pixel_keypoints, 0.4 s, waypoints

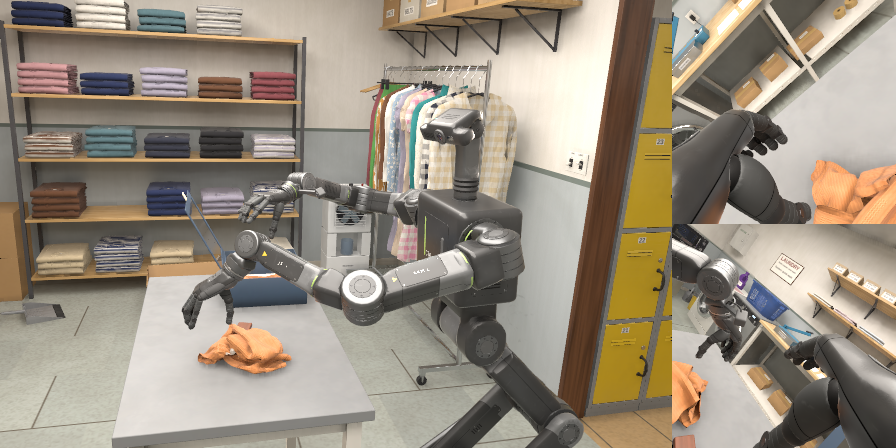R -217 10 1611, -37 90 -23, -47 -40 -79, 96, tips 15 -12 123, 21 106 124, 4 106 125, -13 107 122, -28 104 102. L -310 238 1387, -4 97 26, 99 -1 16, 72, tips 15 -3 124, 21 -90 125, 4 -90 125, -12 -91 122, -27 -89 109. Base. Camera 713, 4 -97 -26

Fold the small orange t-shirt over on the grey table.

R440449500t500500500r500500500 L367588508382655509354657507t500488500i500512500m500512500r500512500l500509500 B500500500
